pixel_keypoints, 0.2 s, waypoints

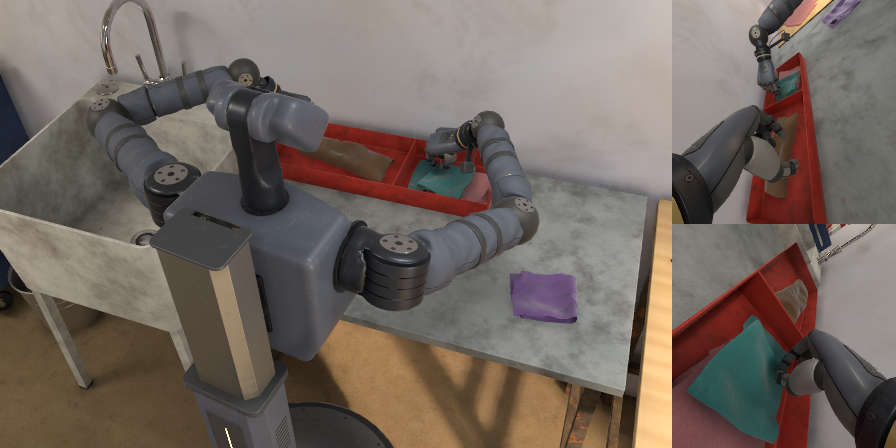R 263 -147 1759, 12 44 89, -93 -27 26, 0, tips 16 40 123, 16 55 125, 7 45 63, -11 43 56, -22 42 51. L -74 -202 1672, 15 66 73, -99 9 12, 24, tips 15 -20 124, 15 -74 125, 6 -43 74, -10 -40 66, -21 -39 59. Base. Camera 1141, -6 -73 -68

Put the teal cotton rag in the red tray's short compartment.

R603371498605411499598408499t500504499i500495499m500499500r500500500l500500501 L459315500458375500479372500t500500500i500500500m500499500r500500500l501500500 B500500500
